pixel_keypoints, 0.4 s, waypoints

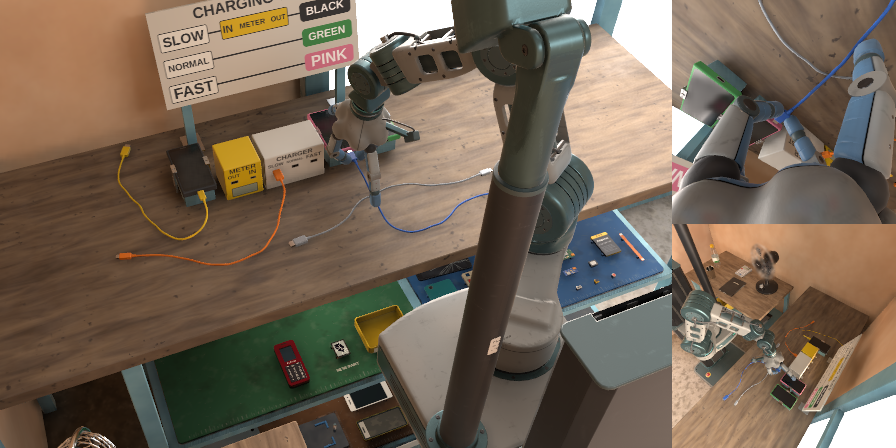R 35 -135 1547, -12 46 88, -92 28 -27, 8, tips 0 -14 157, 109 0 149, 0 14 158, -111 0 149. Base. Camera 1123, 0 -68 -74

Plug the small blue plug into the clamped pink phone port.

R522352515519401513510404515t500504498i500500500m500494497r500500500 B500500500
